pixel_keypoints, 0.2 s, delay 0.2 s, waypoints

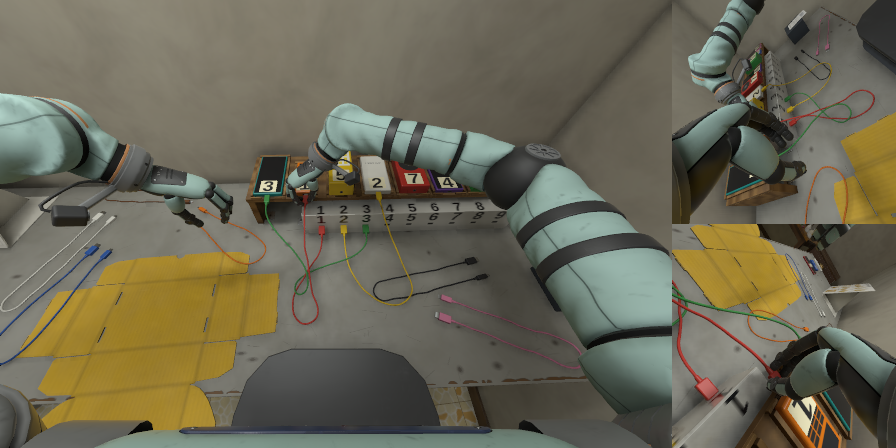R -76 -59 548, 0 51 86, -98 16 -10, 7, tips 12 29 105, 21 48 106, 5 49 105. L -223 -9 400, 0 59 81, -94 27 -20, 29, tips 13 -19 104, 19 -60 105, 5 -60 106. Base. Head 0 48. Camera 535, 0 -59 -81

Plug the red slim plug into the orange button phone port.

R463406508474460504466462506t500514495i498492496m500493497 L336411502t501500500i500500500m500500500 B500500500
